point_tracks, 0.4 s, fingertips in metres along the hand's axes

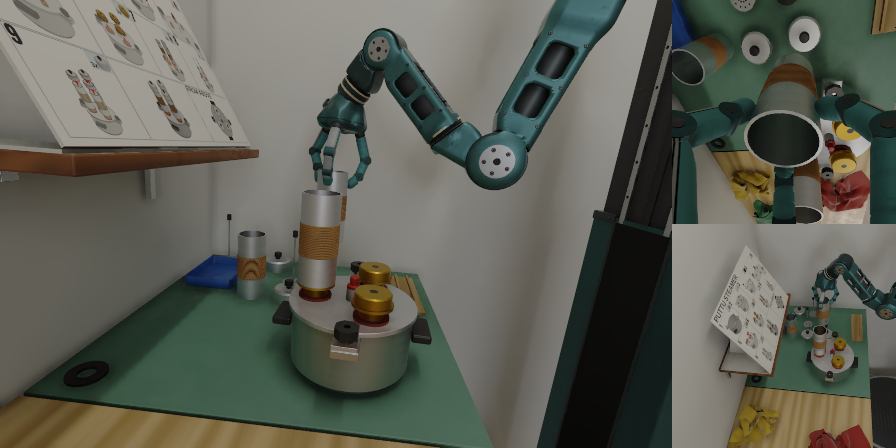R -7 -90 676, -18 97 14, 72 23 -65, 55, tips 0 -35 152, 32 19 152, -30 17 152. Base. Camera 341, 7 -97 -22
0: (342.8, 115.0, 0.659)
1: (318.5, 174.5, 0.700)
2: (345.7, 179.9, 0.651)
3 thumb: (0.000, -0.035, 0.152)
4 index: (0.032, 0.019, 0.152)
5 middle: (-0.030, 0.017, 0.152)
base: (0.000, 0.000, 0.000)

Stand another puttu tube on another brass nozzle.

0: (372.9, 102.0, 0.575)
1: (346.5, 171.3, 0.607)
2: (375.7, 175.6, 0.573)
3 thumb: (0.000, -0.027, 0.150)
4 index: (0.020, 0.012, 0.149)
5 middle: (-0.018, 0.011, 0.149)
